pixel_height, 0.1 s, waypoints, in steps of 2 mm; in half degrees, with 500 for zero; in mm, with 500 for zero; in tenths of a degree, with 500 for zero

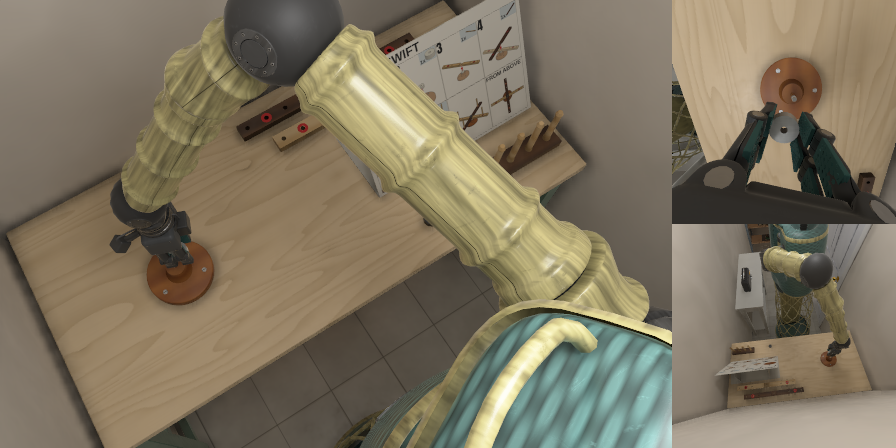R -325 1141 411, 0 100 0, -21 0 98, 31. Base. Camera 2116, -2 93 37, 100 2 0

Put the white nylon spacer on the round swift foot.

R161248490500501500490 B500500500
